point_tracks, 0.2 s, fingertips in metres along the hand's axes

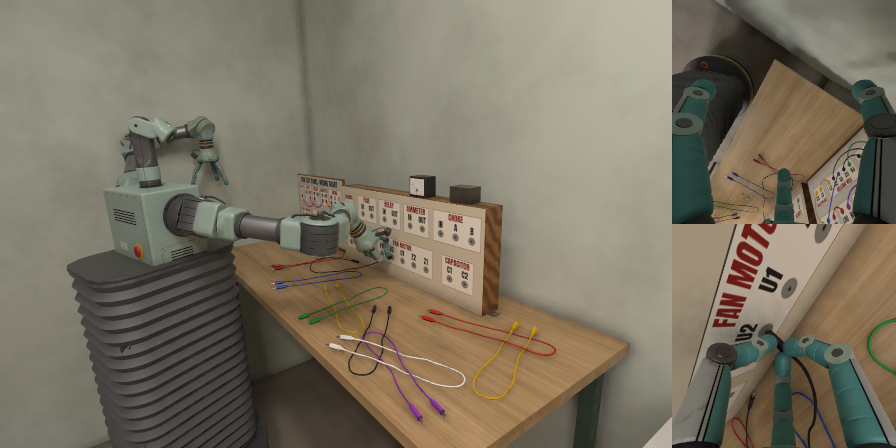R 164 116 1287, 60 62 51, -61 76 -22, 7, tips 0 -17 147, 9 3 142, -8 3 142. L -556 -191 1673, 5 95 30, -5 -30 95, 142, tips 0 82 147, 71 -41 147, -71 -41 147. Base. Camera 1330, -6 -97 -24
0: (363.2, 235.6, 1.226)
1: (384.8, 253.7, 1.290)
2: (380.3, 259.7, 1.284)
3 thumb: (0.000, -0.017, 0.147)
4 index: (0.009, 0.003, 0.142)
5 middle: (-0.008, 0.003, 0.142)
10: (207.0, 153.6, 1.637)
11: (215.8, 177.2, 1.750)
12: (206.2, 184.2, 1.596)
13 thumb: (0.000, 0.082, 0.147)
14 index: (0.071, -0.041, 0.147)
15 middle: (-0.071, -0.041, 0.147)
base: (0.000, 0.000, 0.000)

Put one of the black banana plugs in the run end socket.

0: (365.6, 234.0, 1.232)
1: (386.5, 252.7, 1.295)
2: (383.2, 257.3, 1.290)
3 thumb: (0.000, -0.017, 0.146)
4 index: (-0.002, 0.000, 0.137)
5 middle: (0.003, 0.000, 0.136)
10: (207.0, 153.9, 1.639)
11: (215.8, 177.5, 1.753)
12: (206.2, 184.4, 1.598)
